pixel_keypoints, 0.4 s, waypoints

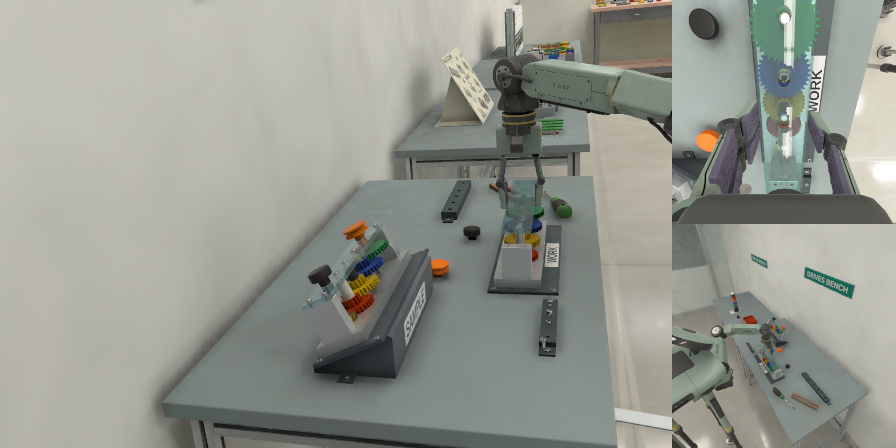R 372 -54 1396, 11 94 32, 95 -1 -32, 52. Base. Camera 568, -11 -94 -32

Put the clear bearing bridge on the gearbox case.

R681372500667460499698459502 B500500500
